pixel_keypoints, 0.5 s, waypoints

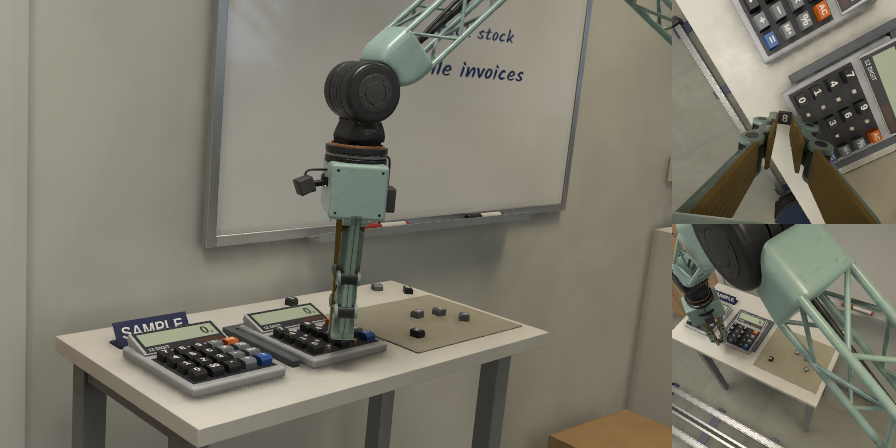R 9 144 1247, -8 98 18, -11 -19 97, 19. Base. Camera 1248, 8 -98 -19

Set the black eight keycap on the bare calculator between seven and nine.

R473504562463616571472614552 B500500500
